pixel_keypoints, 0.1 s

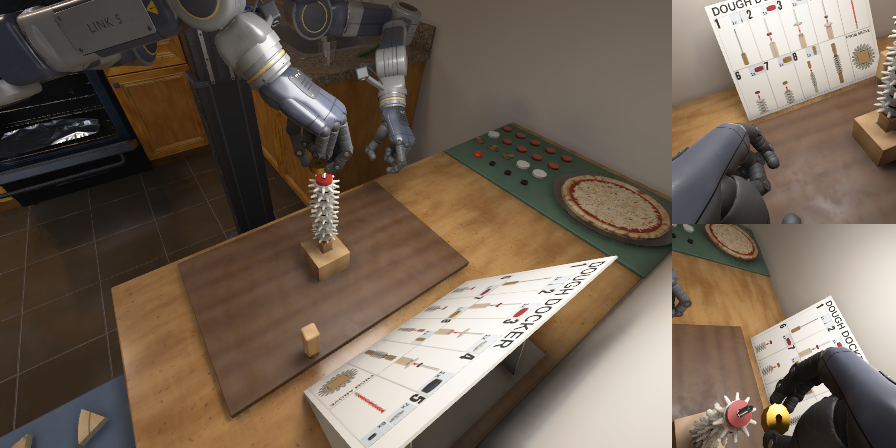R -25 -98 467, -2 69 72, 98 15 -12, 22, tips 15 26 124, 24 62 125, 7 63 126, -10 43 55, -22 42 51. L 103 -135 721, -36 78 50, -54 -62 57, 30, tips 16 -16 107, 16 -78 108, 6 -44 74, -10 -40 66, -22 -39 59. Base. Camera 584, 2 -69 -72

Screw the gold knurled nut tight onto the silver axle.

R484282521477397515494401519t501509498i499495499m500496499r500500500l500500500 L565343500t500500500i500500500m500500499r500500499l500500500 B500500500
